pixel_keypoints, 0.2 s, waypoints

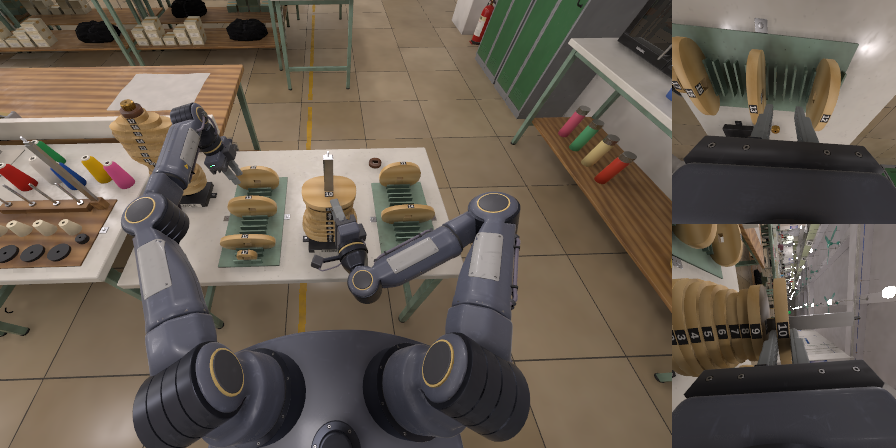R -3 -45 688, -30 -79 53, 0 -56 -83, 16. L -328 -157 873, 25 54 81, -3 -83 56, 31. Base. Camera 789, 0 -56 -83

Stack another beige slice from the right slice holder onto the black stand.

R513533510498484518498467500 L378387500 B500500500
